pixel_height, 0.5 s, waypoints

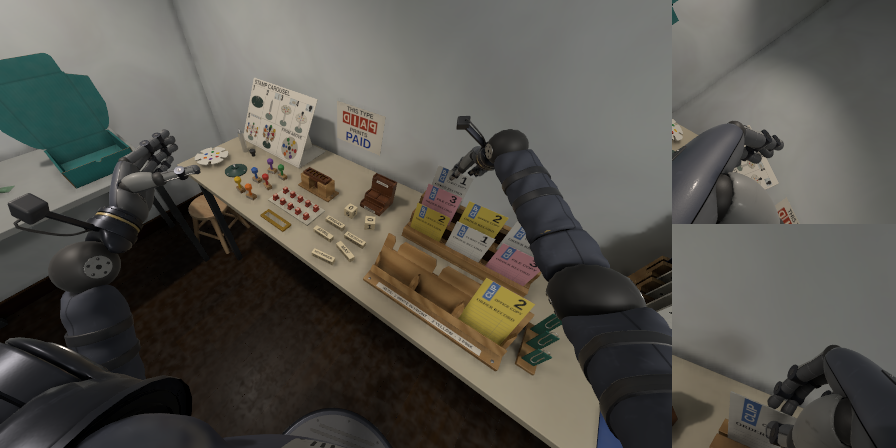R 351 444 608, -28 92 27, 63 -4 77, 9, tips 15 35 125, 24 59 126, 6 59 126, -10 40 66, -21 39 60. L -283 245 398, 74 -16 66, 68 13 -73, 96, tips 15 12 123, 21 -106 124, 4 -106 125, -13 -107 122, -28 -104 102. Camera 683, 0 74 68, 100 0 0

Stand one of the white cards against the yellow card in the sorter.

R457168258500500500491t501511497i499493498m500493498r500500497l500501498 L177152438
